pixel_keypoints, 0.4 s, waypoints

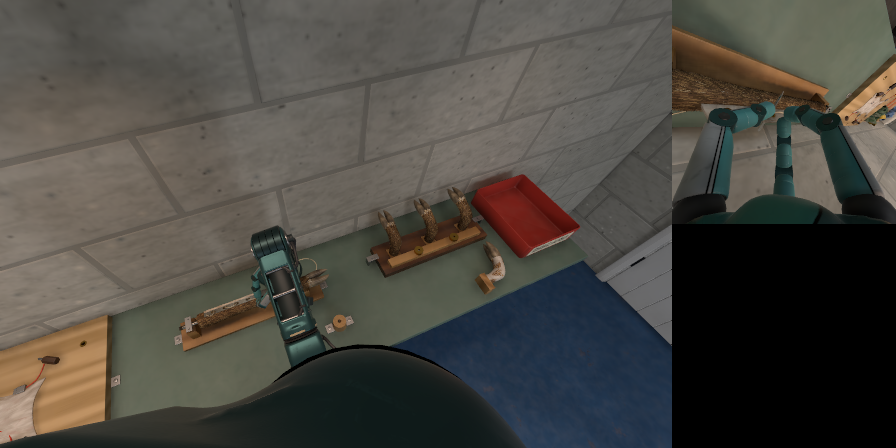R -190 186 779, -51 61 60, -78 -4 -62, 10, tips 0 -21 152, 8 4 152, -8 5 153. Base. Head 17 54. Camera 860, 0 -59 -81

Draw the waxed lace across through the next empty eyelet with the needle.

R437540544423581532416582538t500500500i500500500m501500500 B500500500
